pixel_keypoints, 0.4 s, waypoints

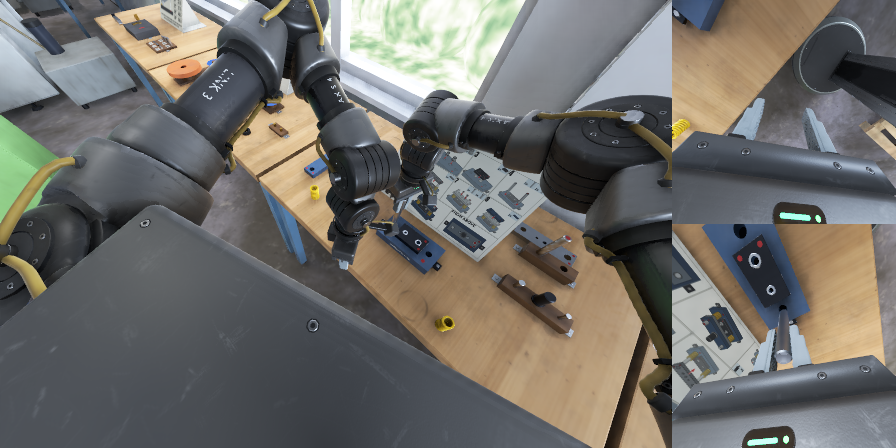R 190 -52 662, 0 53 85, -88 41 -25, 18. L 28 76 568, 0 53 85, -28 82 -50, 54. Base. Camera 675, 0 -53 -85

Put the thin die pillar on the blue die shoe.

R573436522565474515559479522 L512508501 B500500500
